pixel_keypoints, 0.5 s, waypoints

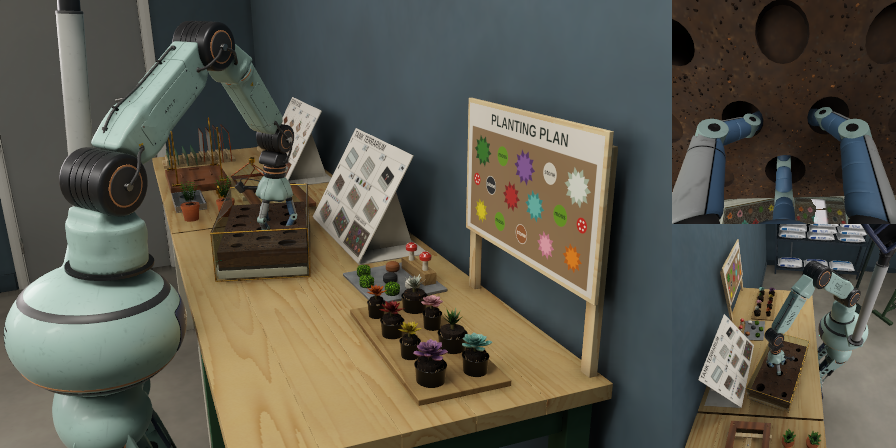R -167 16 1783, -5 95 32, 47 -26 84, 39, tips 0 -28 146, 27 15 147, -21 12 145. Base. Camera 626, -4 -95 -32

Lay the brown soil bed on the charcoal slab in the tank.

R432440499426512494442499503t500491501i505503500m488507501 B500500500
